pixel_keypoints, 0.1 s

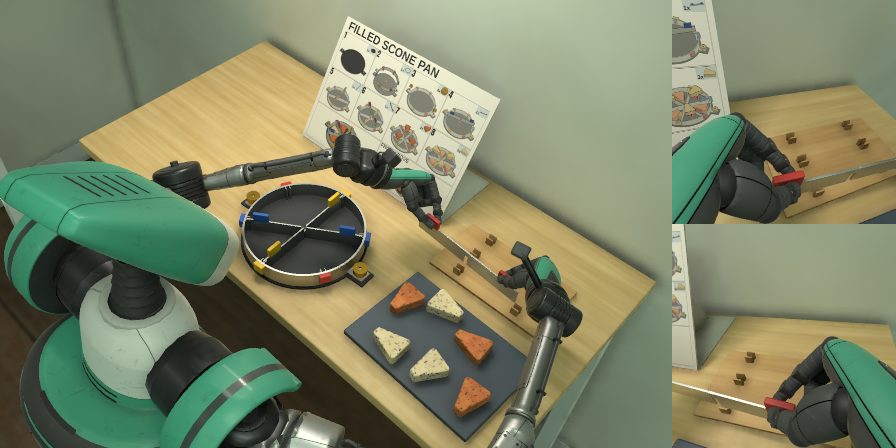R 313 96 1290, -46 13 88, 75 -48 46, 0, tips 15 36 124, 16 54 126, 7 45 63, -10 43 56, -22 42 51. L 189 -8 1382, 43 87 23, -74 49 -46, 0, tips 16 -37 124, 18 -55 126, 6 -45 63, -10 -42 56, -22 -42 51. Base. Camera 2002, 1 -67 -75

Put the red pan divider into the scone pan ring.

R683561506637571507644563507t501514495i503486495m500500500r500500500l500500500 L549398512569483511577477510t500486495i501514494m500500500r500500500l501501501 B500500500
